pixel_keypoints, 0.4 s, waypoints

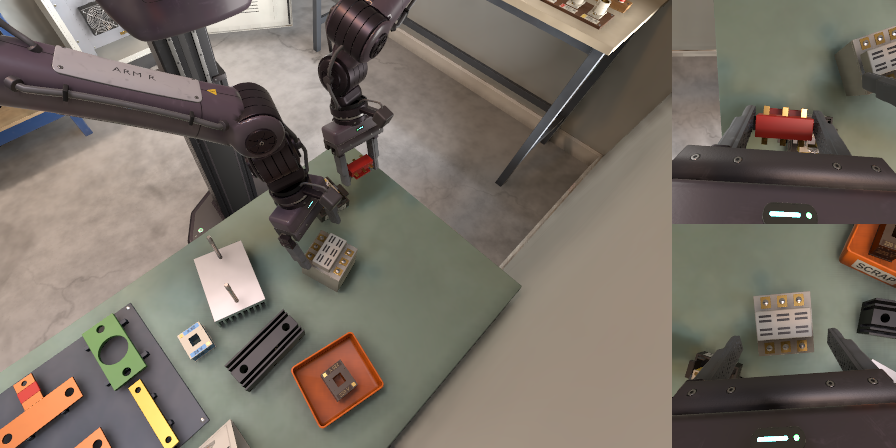R -30 30 671, 30 63 72, -49 75 -45, 102. L 50 -111 738, 18 73 66, -80 50 -33, 66. Base. Camera 1568, 4 -49 -87

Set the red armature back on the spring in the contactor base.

R459458500499487500466560500 L480355527477443526506417523 B500500500
